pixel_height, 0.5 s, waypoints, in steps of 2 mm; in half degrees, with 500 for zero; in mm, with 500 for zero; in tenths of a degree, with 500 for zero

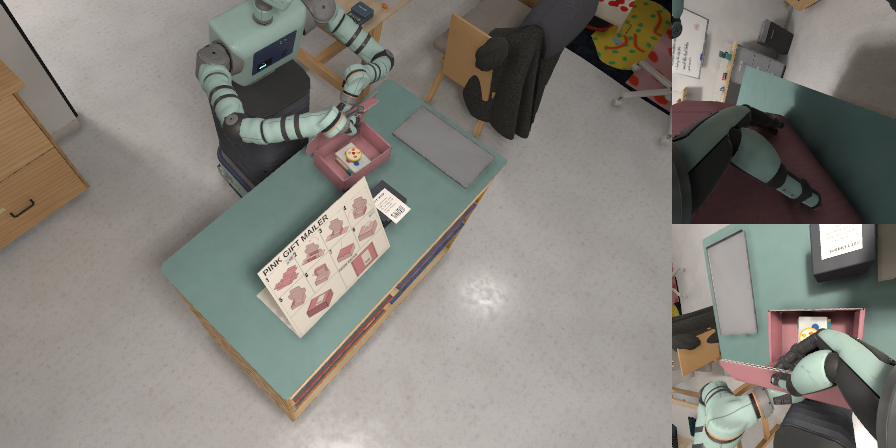R 121 1162 988, 26 22 94, 27 92 -29, 0, tips 13 37 103, 17 47 103, 3 50 104. L 83 1359 1071, 22 94 -28, 80 -1 60, 81, tips 13 11 103, 18 -89 104, 3 -90 105. Base. Camera 2239, 5 89 46, 100 -5 0

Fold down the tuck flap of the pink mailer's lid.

R356118530504501505500t504523488i500491496m501493498 L339131440t500500501i500500500m500500500 B500500500
